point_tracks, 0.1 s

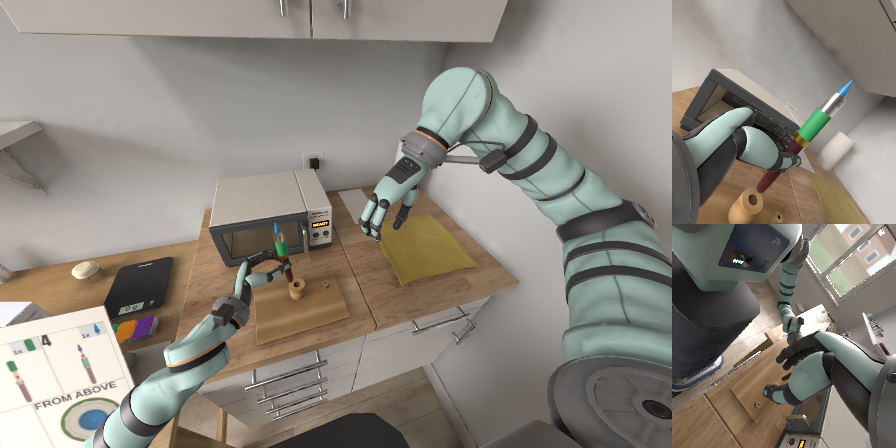R 83 8 370, -2 75 66, -87 32 -39, 33, tips 13 16 104, 20 62 105, 5 62 105. L -111 78 469, 84 -30 46, 53 61 -58, 10, tips 13 -26 106, 18 -49 103, 4 -48 101. Base. Camera 674, 2 -75 -66
0: (400.8, 159.4, 0.291)
1: (397.4, 222.5, 0.380)
2: (372.3, 233.0, 0.359)
3: (0.013, 0.016, 0.104)
4: (0.020, 0.062, 0.105)
5: (0.005, 0.062, 0.105)
10: (220.4, 284.2, 0.414)
11: (284.7, 265.3, 0.460)
12: (279.1, 255.1, 0.478)
13: (0.013, -0.026, 0.106)
14: (0.018, -0.049, 0.103)
15: (0.004, -0.048, 0.101)
base: (0.000, 0.000, 0.000)

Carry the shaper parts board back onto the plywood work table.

0: (401.3, 159.0, 0.295)
1: (397.7, 221.8, 0.384)
2: (373.2, 231.9, 0.364)
10: (222.3, 282.8, 0.418)
11: (285.0, 262.5, 0.467)
12: (281.2, 255.8, 0.479)
13: (0.014, -0.046, 0.099)
14: (0.018, -0.041, 0.101)
15: (0.004, -0.041, 0.098)
